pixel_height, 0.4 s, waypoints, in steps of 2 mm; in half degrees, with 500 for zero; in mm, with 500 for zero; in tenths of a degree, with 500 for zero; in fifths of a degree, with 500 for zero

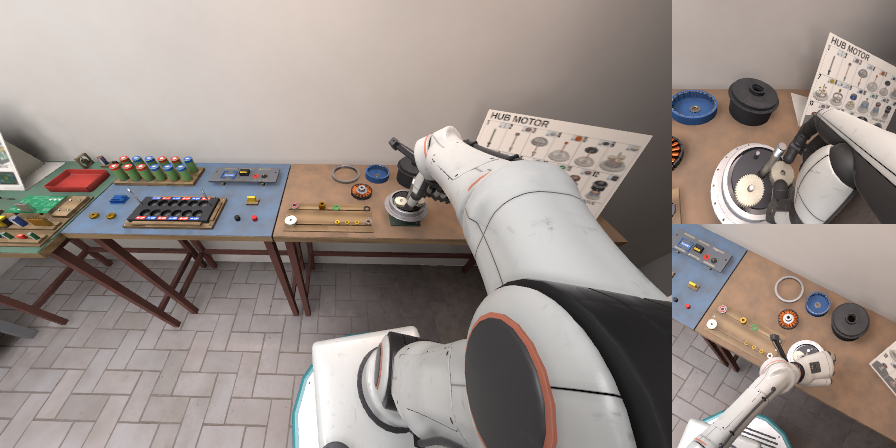R 264 490 526, -12 98 13, 77 1 64, 16, tips 24 40 155, 24 91 157, 9 64 90, -15 61 80, -32 59 73. Base. Head -9 49. Camera 1415, 0 75 66, 100 0 0

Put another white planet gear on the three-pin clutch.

R417202459500500500485t500505498i501496498m500500500r501500499l501500500 B500500500
